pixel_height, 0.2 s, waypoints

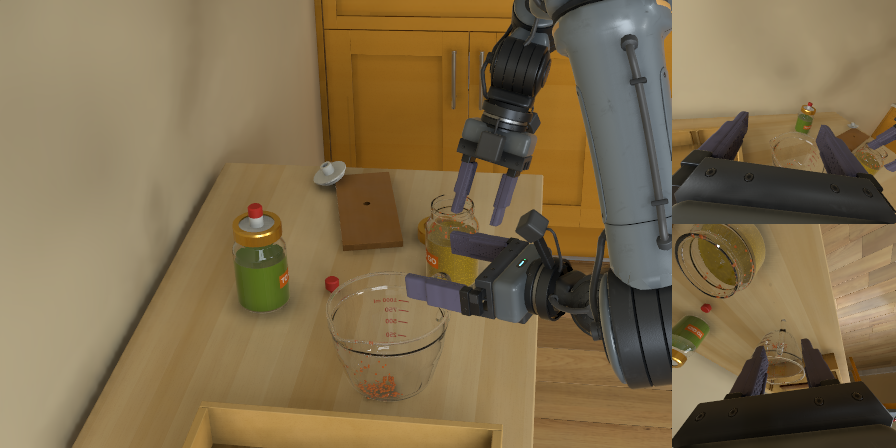R 158 812 1354, -30 91 -30, 88 14 -45, 47. L 83 724 1089, -83 10 56, 56 0 83, 94. Base. Camera 1003, -3 52 85, 100 5 0

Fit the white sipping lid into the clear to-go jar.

R477209191 L439264278 B498494505
